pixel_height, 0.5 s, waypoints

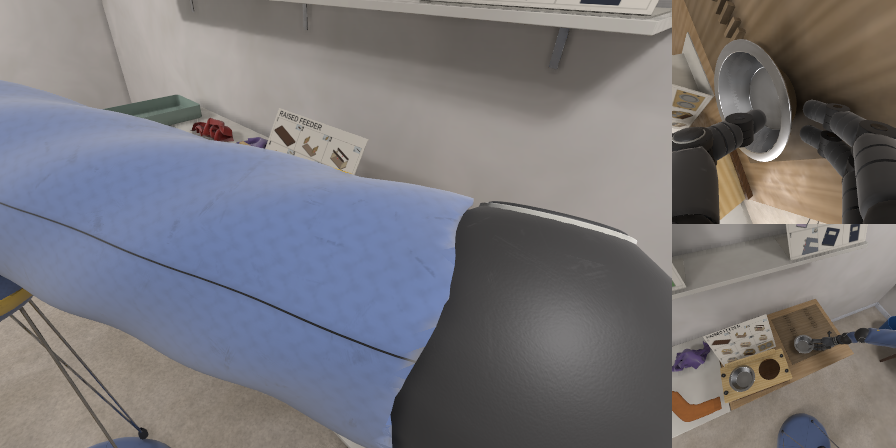R 81 626 686, -11 77 63, 13 64 -76, 38, tips 0 -31 177, 15 30 178, -15 29 178. Base. Camera 685, 0 56 83, 100 0 0

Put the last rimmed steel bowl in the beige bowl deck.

R369280059500500500481t500509500i500489500m500489500 B500500500
